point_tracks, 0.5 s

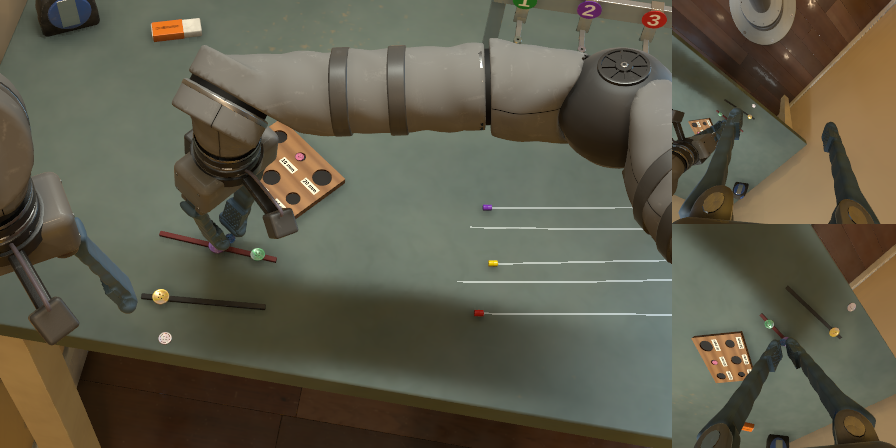R -120 5 1204, -10 47 88, -70 59 -40, 7. L -238 78 896, -3 52 85, -92 33 -23, 124. Camera 1082, 3 -52 -85
0: (225.3, 170.5, 1.099)
1: (232.8, 219.7, 1.210)
2: (214.1, 234.8, 1.199)
10: (5.5, 244.7, 0.794)
11: (-51.7, 351.9, 0.879)
12: (124.5, 289.7, 0.913)

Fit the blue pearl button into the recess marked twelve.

0: (244.7, 82.2, 1.162)
1: (254.9, 136.2, 1.274)
2: (232.4, 144.9, 1.266)
10: (5.4, 244.7, 0.794)
11: (-51.7, 352.0, 0.879)
12: (124.4, 289.7, 0.913)
